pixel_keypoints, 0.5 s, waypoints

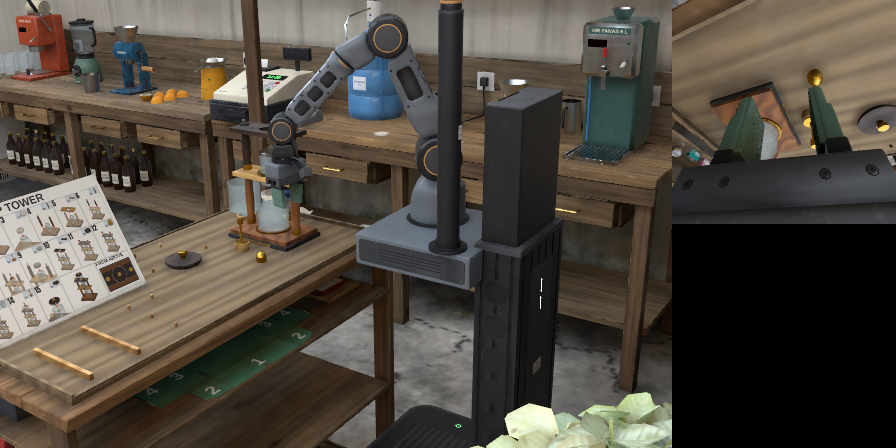R -123 -61 2062, 4 94 34, -72 26 -64, 44. Base. Camera 833, -4 -94 -34

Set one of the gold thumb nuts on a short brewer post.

R420461526430520528416532523 B500500500
